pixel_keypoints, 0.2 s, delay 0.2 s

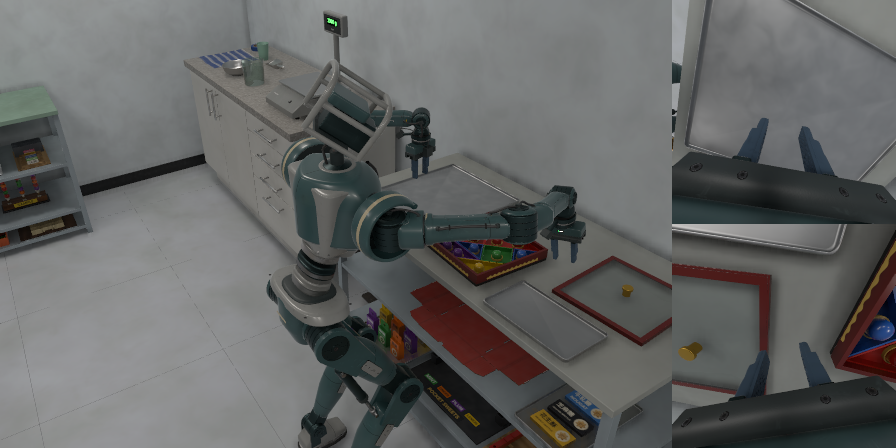R 681 96 1794, 22 83 51, -78 -16 60, 42. L 305 -186 2181, 5 85 52, 75 -38 54, 43. Base. Camera 1118, -5 -85 -52

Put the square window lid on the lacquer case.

R754515466768570462751558471 L583376500 B500500500
